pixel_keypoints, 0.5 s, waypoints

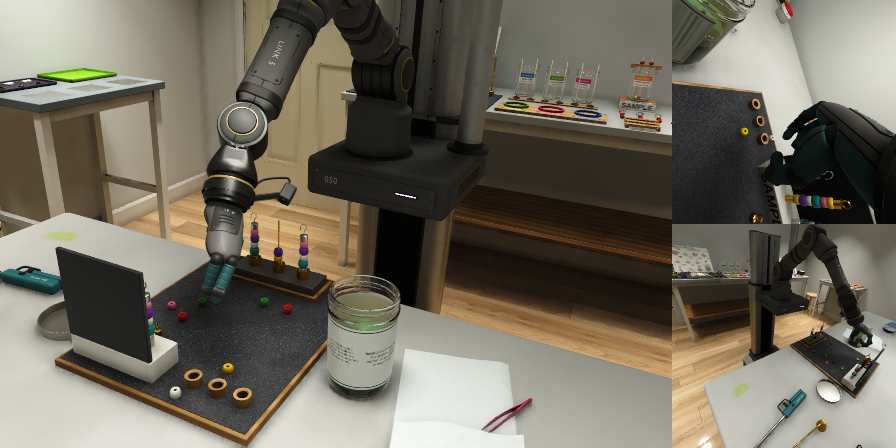R -150 92 685, -28 91 32, 10 36 -93, 12, tips 15 22 90, 14 56 91, 6 36 62. Base. Camera 1201, 4 -92 -40

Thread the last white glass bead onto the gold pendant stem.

R382584450342710427347736421t500501500i500500500m500500500 B500500500
